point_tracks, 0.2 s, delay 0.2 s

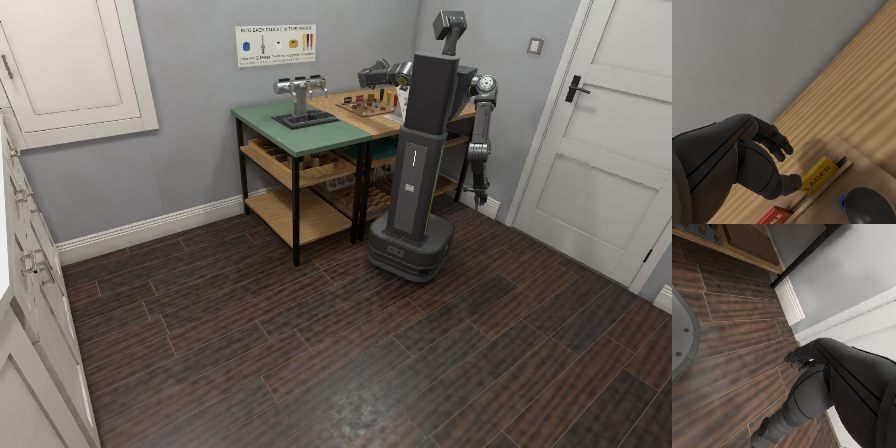R 812 -97 2229, 6 91 40, 43 -39 81, 81, tips 13 -10 103, 18 89 104, 3 90 105, -11 90 102, -24 88 86. L 243 -934 2657, -12 77 63, 47 60 -65, 24, tips 12 -21 105, 20 -57 105, 5 -58 105, -8 -34 56, -18 -33 50. Base. Camera 1515, 5 -84 -55
0: (478.4, 186.1, 2.181)
1: (475.4, 209.2, 2.188)
2: (477.8, 203.0, 2.270)
3: (0.013, -0.010, 0.103)
4: (0.018, 0.089, 0.104)
5: (0.003, 0.090, 0.105)
6: (-0.011, 0.090, 0.102)
7: (-0.024, 0.088, 0.086)
10: (373.7, 68.4, 2.581)
11: (372.3, 87.5, 2.642)
12: (368.9, 85.1, 2.671)
13: (0.012, -0.021, 0.105)
14: (0.020, -0.057, 0.105)
15: (0.005, -0.058, 0.105)
16: (-0.008, -0.034, 0.056)
17: (-0.018, -0.033, 0.050)
base: (0.000, 0.000, 0.000)

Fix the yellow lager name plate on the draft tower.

10: (371.6, 71.0, 2.601)
11: (371.1, 90.0, 2.658)
12: (367.0, 88.0, 2.685)
14: (0.020, -0.058, 0.105)
